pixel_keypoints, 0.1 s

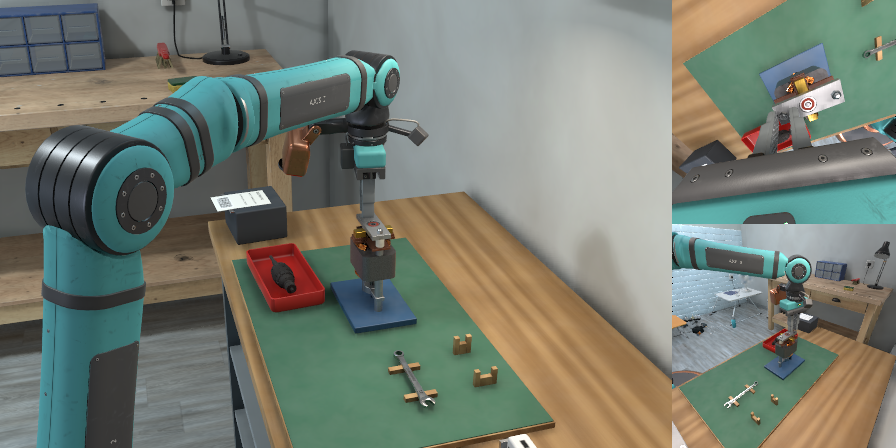R 53 -29 1319, 1 90 44, 8 43 -90, 17. Camera 728, -1 -90 -43

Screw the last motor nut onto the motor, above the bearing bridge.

R531375501529470495530477506
